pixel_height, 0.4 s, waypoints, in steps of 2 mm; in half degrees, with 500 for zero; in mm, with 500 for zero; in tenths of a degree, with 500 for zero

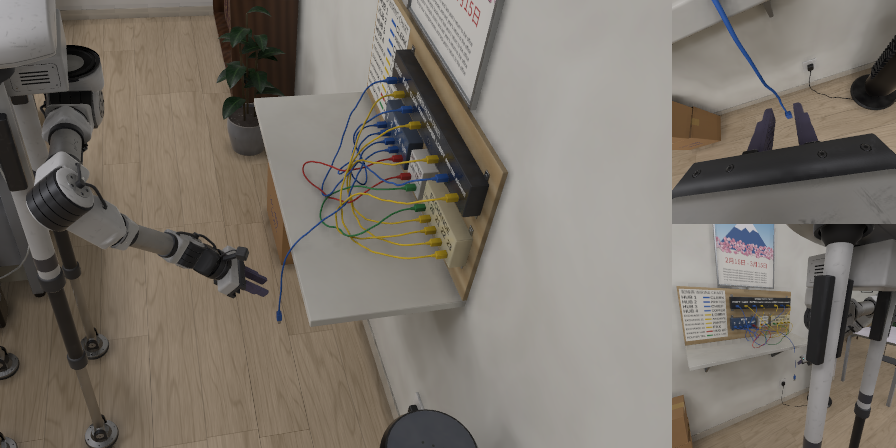R -75 1289 1120, 74 65 16, 16 6 -98, 27. Base. Camera 1988, 6 69 72, 100 -8 0

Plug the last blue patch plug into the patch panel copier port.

R264310298492494505500 B500500500
